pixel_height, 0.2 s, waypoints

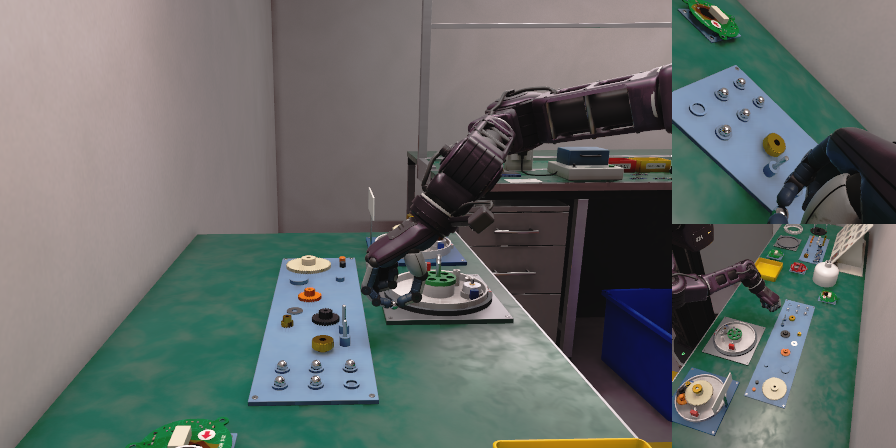R 70 279 667, 0 100 -1, -100 0 -6, 3, tips 14 27 91, 15 47 92, 5 37 55, -8 35 49, -18 34 45. Base. Camera 332, 0 24 97, 100 1 0

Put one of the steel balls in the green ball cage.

R418278058501509500497t500506498i501495497m500500500r499501500l500501499 B500500500
